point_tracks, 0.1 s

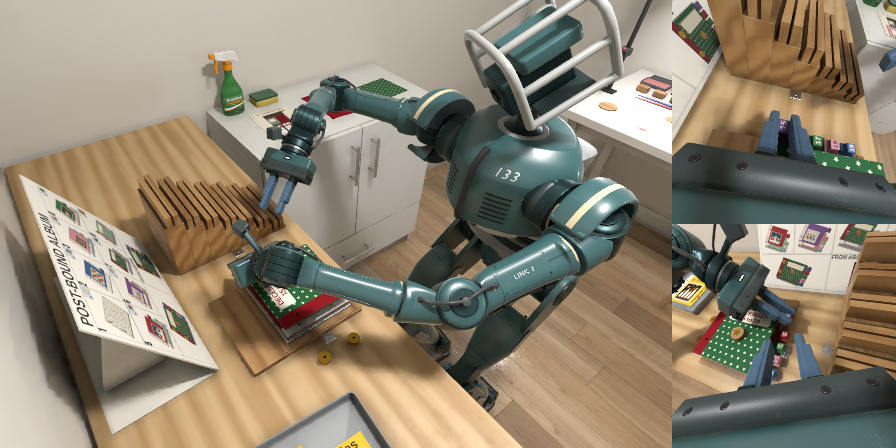R -138 -38 937, -36 92 -16, -91 -30 30, 28. L -191 78 915, -49 2 87, 80 -39 46, 14. Base. Camera 749, 2 -74 -67
0: (291.7, 155.6, 0.956)
1: (280.6, 208.5, 0.930)
2: (261.5, 202.1, 0.944)
10: (264.2, 263.1, 0.811)
11: (251.7, 256.5, 0.923)
12: (237.3, 263.4, 0.908)
base: (0.000, 0.000, 0.000)

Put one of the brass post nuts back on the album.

0: (291.7, 155.5, 0.956)
1: (280.6, 208.4, 0.930)
2: (261.5, 202.1, 0.944)
10: (263.8, 263.5, 0.810)
11: (248.6, 258.3, 0.919)
12: (240.1, 262.5, 0.910)
